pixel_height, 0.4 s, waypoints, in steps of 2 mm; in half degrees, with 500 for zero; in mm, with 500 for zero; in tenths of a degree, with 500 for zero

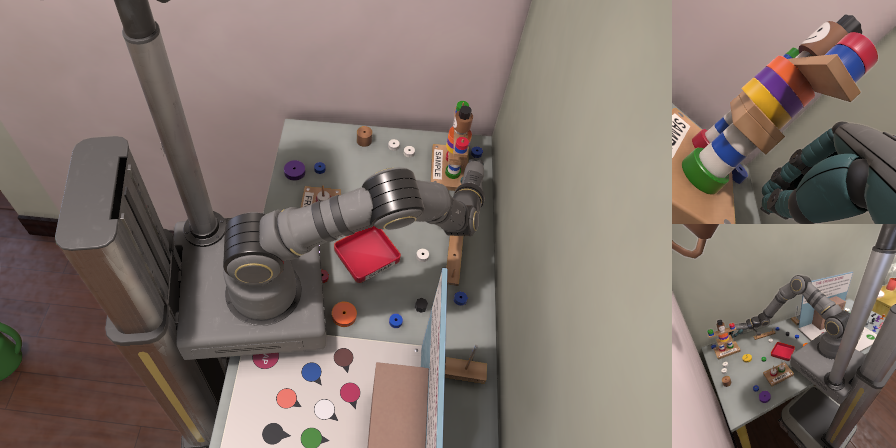R 313 1150 922, 23 80 56, 31 -61 73, 0, tips 13 36 105, 18 44 106, 4 42 105. Base. Camera 1961, -1 83 56, 100 1 0

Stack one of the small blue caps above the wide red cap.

R479153401505487498501t500505499i500497499m500499499 B500500500
